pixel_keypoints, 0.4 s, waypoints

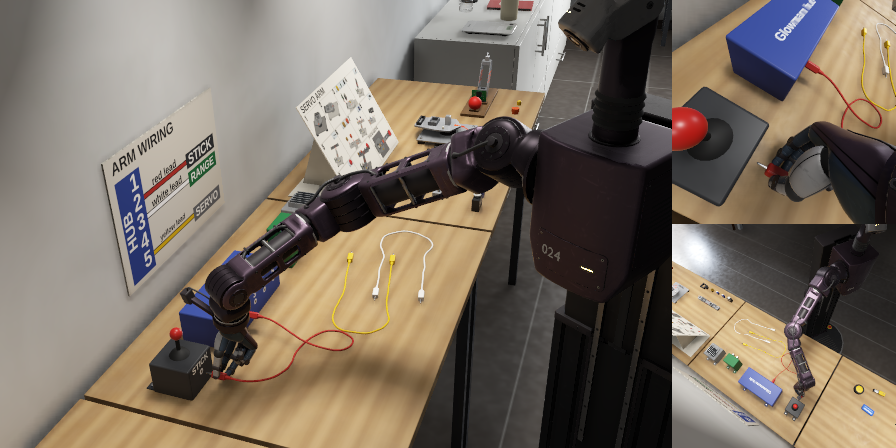R -214 276 1457, -32 94 9, 40 5 91, 9, tips 13 27 104, 20 47 105, 5 49 105, -9 36 47, -18 35 43. Base. Camera 1003, -4 -87 -50

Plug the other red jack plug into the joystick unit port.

R399628503376718506381716500t502510497i498492497m500496499r500500500l500500500 B500500500
